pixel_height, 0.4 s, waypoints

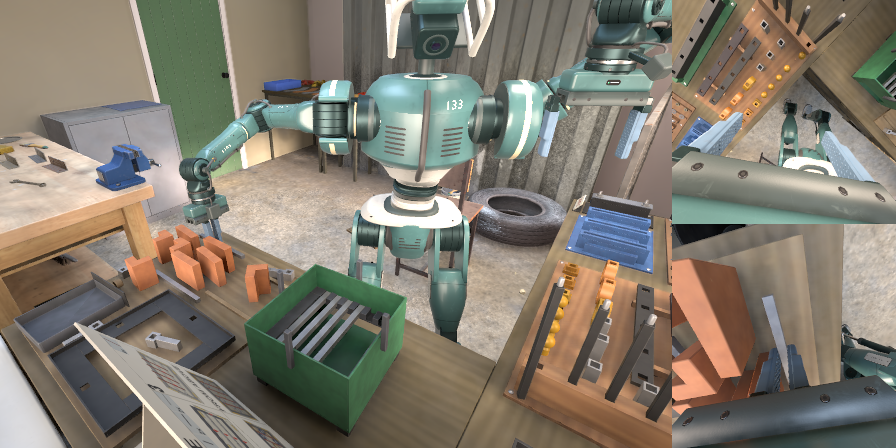R -355 521 879, 10 99 -8, 61 0 79, 11. L 406 179 579, 0 100 0, -99 0 14, 110. Base. Camera 574, -1 48 88, 100 2 0

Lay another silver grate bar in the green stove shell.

R213215139500501500489 L582148395 B500500500
